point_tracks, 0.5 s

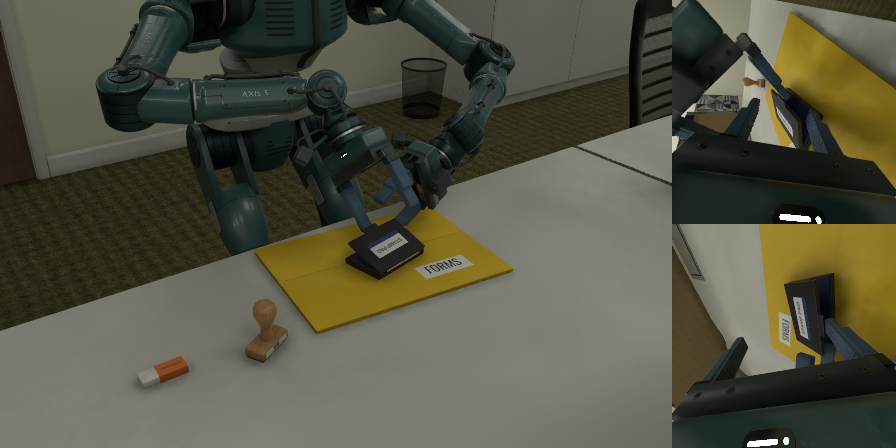R 78 -19 1044, 45 89 -2, -53 29 79, 110. L 86 -19 1102, -65 67 -36, 29 66 69, 66. Camera 584, 0 -87 -49
0: (350.1, 142.4, 1.047)
1: (411.2, 197.4, 0.993)
2: (361.7, 223.1, 1.096)
10: (431.1, 165.0, 1.145)
11: (393.3, 228.7, 1.131)
12: (380.8, 193.7, 1.072)

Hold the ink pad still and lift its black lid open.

0: (357.9, 140.2, 1.029)
1: (420.6, 196.1, 0.975)
2: (369.3, 222.3, 1.078)
10: (431.0, 166.5, 1.146)
11: (393.3, 230.3, 1.133)
12: (380.6, 195.2, 1.073)
